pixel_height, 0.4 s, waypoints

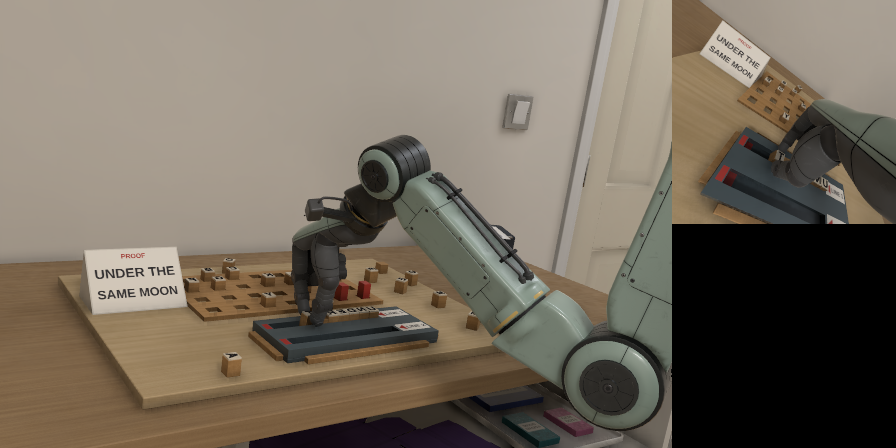R 6 343 969, -2 100 1, -48 -2 88, 8, tips 19 36 148, 21 73 150, 8 54 76, -14 51 67. Camera 398, 3 22 98, 99 -12 0

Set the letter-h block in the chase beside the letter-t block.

R322295072499510501510t500494500i499508500m500499510r500499506
